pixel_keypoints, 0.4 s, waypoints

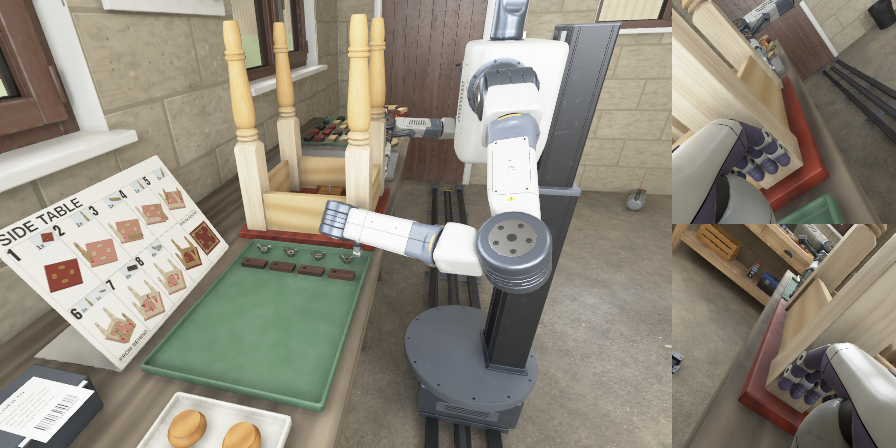R 172 -171 1313, -5 99 16, -24 14 -96, 60, tips 15 10 124, 21 84 125, 4 84 126, -13 85 122, -28 87 109. L 64 46 919, 11 66 74, -21 74 -64, 60, tips 15 -9 124, 21 -84 126, 5 -85 125, -13 -85 122, -27 -87 110. Base. Camera 1284, -3 -88 -47

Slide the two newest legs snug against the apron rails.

R548379504547427508544429501t500499500i500500500m498517498r500501500l500500500 L519478492520548489526507495t500500500i500500500m498485500r500500500 B500500500
